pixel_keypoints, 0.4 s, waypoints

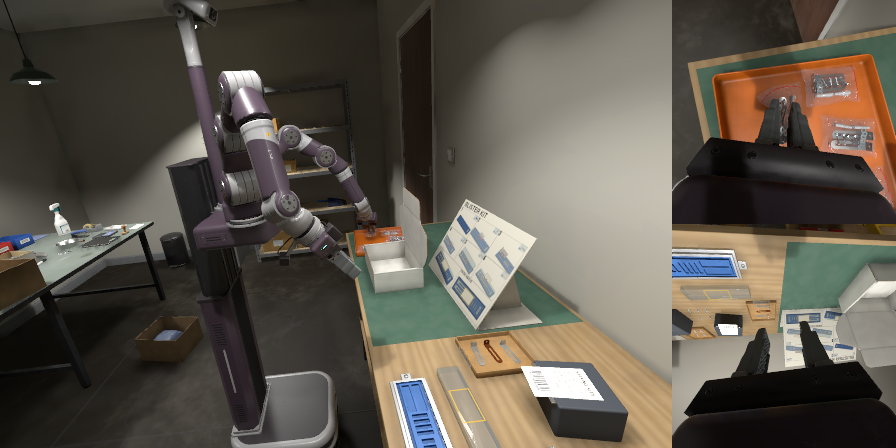R 34 103 757, 67 62 40, -28 -28 92, 44. L 182 25 1622, 31 53 79, 93 2 -38, 15. Base. Camera 618, -11 -94 -32

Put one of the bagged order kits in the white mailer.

R478518499 L529472459536493463532493460 B500500500
